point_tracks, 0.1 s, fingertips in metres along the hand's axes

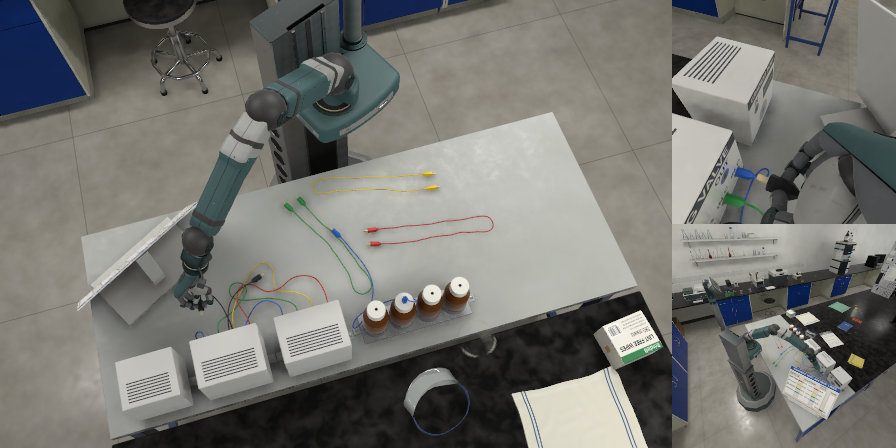R -351 220 1859, 43 67 60, -90 26 35, 2, tips 19 34 106, 19 56 107, 6 46 62. Base. Camera 1943, -3 -41 -91
0: (177.0, 277.8, 1.786)
1: (206.0, 305.2, 1.855)
2: (199.2, 307.0, 1.862)
3 thumb: (0.019, 0.034, 0.106)
4 index: (0.019, 0.056, 0.107)
5 middle: (0.006, 0.046, 0.062)
base: (0.000, 0.000, 0.000)

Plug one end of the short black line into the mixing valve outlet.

0: (180.7, 285.6, 1.831)
1: (208.0, 312.9, 1.900)
2: (201.7, 314.5, 1.906)
3 thumb: (0.020, 0.054, 0.095)
4 index: (0.023, 0.038, 0.095)
